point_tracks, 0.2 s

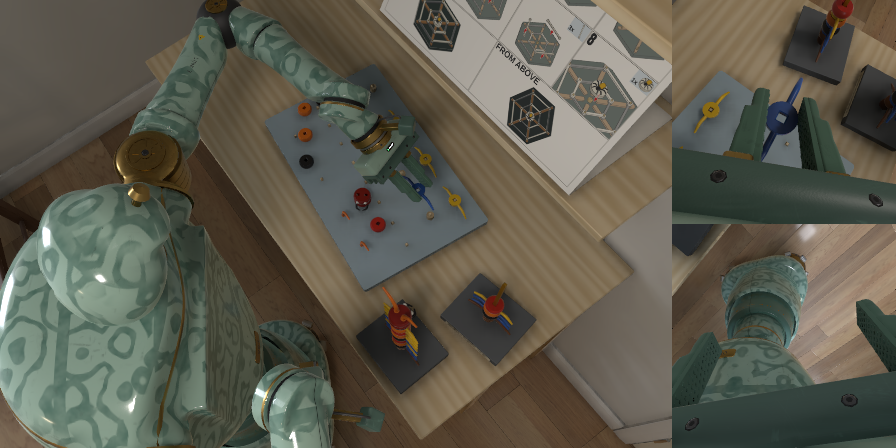R -24 283 860, 11 39 92, 10 91 -40, 110. L 150 -64 1066, 65 64 41, -59 77 -26, 25. Base. Camera 1187, -11 -38 -92
0: (305.0, 411.0, 0.750)
1: (314.2, 373.5, 0.885)
2: (322.3, 467.4, 0.834)
10: (376.6, 140.9, 1.017)
11: (411.5, 196.8, 1.060)
12: (425.3, 178.2, 1.072)
base: (0.000, 0.000, 0.000)

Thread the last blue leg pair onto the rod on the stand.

0: (305.3, 411.2, 0.750)
1: (314.4, 373.6, 0.885)
2: (322.5, 467.5, 0.834)
10: (392.6, 157.9, 0.969)
11: (432.0, 211.6, 1.015)
12: (442.1, 195.7, 1.024)
